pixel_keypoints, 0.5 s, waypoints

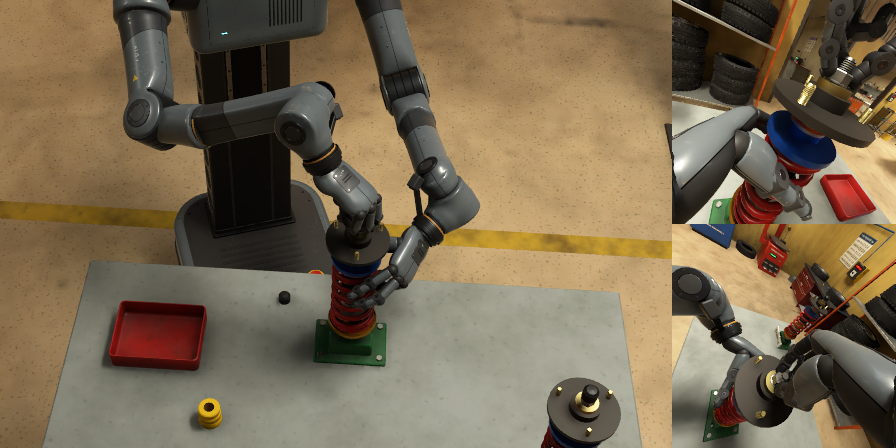R 34 1 1774, -3 64 77, 81 46 -35, 0, tips 16 37 122, 25 65 125, 6 42 118, -13 41 58. L 36 88 1876, -89 29 34, 0 -76 65, 96, tips 17 13 122, 29 -106 123, 6 -107 125, -13 -40 66. Base. Camera 1725, 3 -64 -77

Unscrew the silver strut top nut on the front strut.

R524429500515499498526501501t508540478i498473489m500492495r500501499 L580543500t500500500r500500501 B500500500
